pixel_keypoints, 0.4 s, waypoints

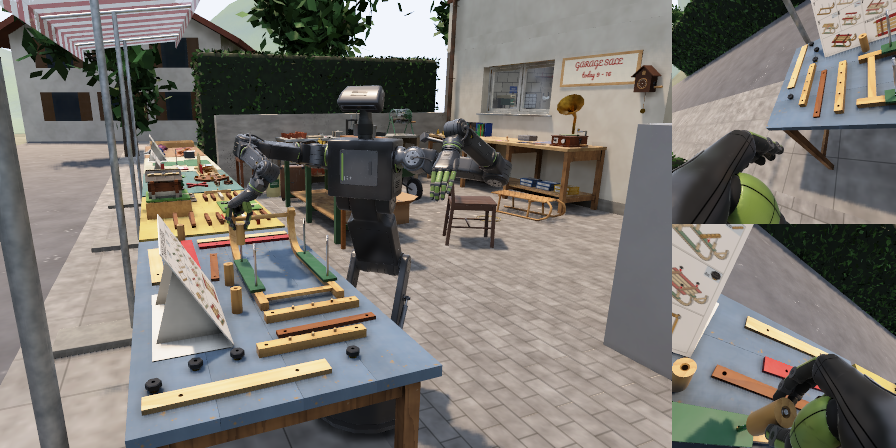R -343 7 1647, -1 96 28, -100 0 -3, 22, tips 16 27 124, 23 64 125, 5 64 125, -10 43 56, -22 42 51. L 333 -99 1488, 0 97 26, 47 -23 85, 96, tips 15 12 123, 21 -106 124, 4 -106 125, -13 -107 122, -28 -104 102. Base. Camera 592, 0 -97 -25

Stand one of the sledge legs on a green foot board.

R403476509409524508401524508t503529489i498487496m501485493r500499500l501499501 L604397500 B500500500
